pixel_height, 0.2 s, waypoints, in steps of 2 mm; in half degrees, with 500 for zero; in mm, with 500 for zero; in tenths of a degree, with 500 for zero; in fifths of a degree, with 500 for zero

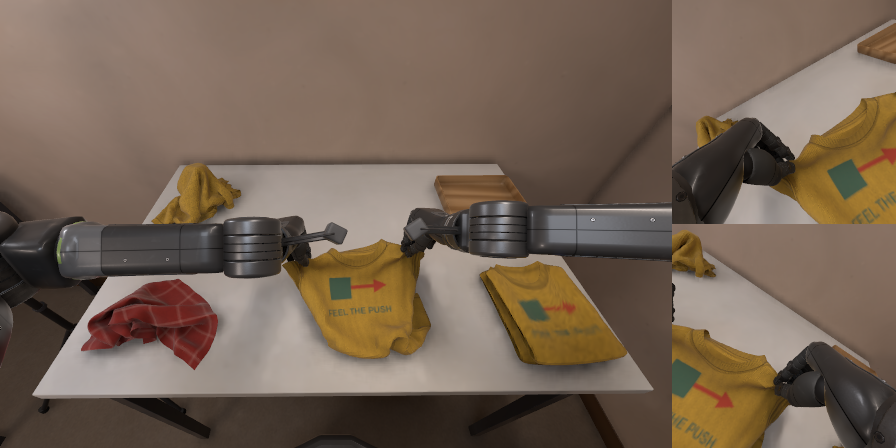R 149 454 366, -18 98 6, -12 -8 99, 0, tips 15 42 125, 22 53 126, 2 50 125, -13 47 121, -28 49 110. L -64 455 347, 17 98 9, 8 7 -99, 0, tips 16 -39 125, 22 -53 126, 4 -49 125, -12 -47 122, -28 -49 109. Base. Head 0 42. Camera 1348, 0 72 69, 100 0 0

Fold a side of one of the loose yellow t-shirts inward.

R409247451501501500500t507542474i496473487m503489494r500500500l500501500 L302254451501501501500t504456474i495526487m501511494r500500500l500500500 B500500500 E499500
